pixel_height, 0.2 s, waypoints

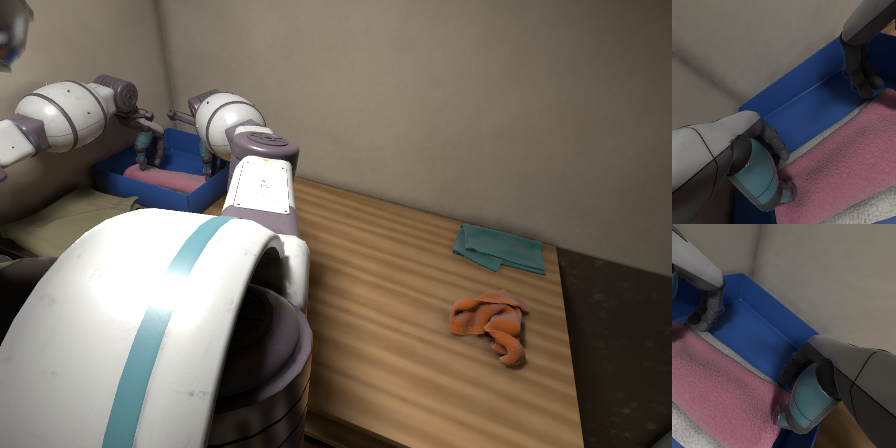R -334 627 1094, -11 98 -17, 9 18 98, 37, tips 22 30 153, 30 87 155, 6 87 154. L -539 625 1129, -13 98 -16, -21 -18 -96, 38, tips 21 -29 153, 30 -87 155, 6 -87 154. Base. Camera 683, 5 58 81, 100 -9 0

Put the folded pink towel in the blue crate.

R211174049500500500501t500500500i500500499m500499500 L149163051500500500499t500500500i500500500m500500500 B500500500
